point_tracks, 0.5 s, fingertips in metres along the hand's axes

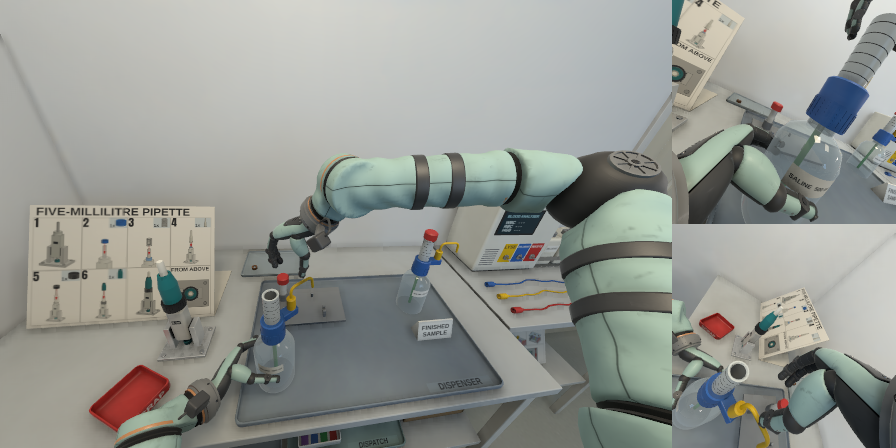R -87 79 416, -8 88 47, -89 -28 37, 44, tips 12 11 105, 18 68 106, 3 68 106. L -132 277 465, 89 15 42, 31 47 -83, 75, tips 13 3 105, 17 -86 105, 3 -83 106. Base. Head -25 18. Camera 541, 8 -88 -47
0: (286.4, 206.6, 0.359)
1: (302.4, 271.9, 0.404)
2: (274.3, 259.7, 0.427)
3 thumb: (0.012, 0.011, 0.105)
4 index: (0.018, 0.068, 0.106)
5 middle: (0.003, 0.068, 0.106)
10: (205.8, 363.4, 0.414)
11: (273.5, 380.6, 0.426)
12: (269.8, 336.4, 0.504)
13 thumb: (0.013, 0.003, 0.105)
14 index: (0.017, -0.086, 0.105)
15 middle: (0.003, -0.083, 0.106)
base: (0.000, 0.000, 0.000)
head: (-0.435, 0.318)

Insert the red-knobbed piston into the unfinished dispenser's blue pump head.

0: (279.8, 195.6, 0.473)
1: (293.8, 247.3, 0.519)
2: (269.6, 239.1, 0.541)
3 thumb: (0.012, 0.009, 0.105)
4 index: (0.018, 0.070, 0.106)
5 middle: (0.003, 0.070, 0.106)
10: (205.9, 363.0, 0.415)
11: (273.1, 376.1, 0.433)
12: (270.1, 339.2, 0.499)
13 thumb: (0.015, -0.032, 0.103)
14 index: (0.018, -0.074, 0.108)
15 middle: (0.003, -0.068, 0.106)
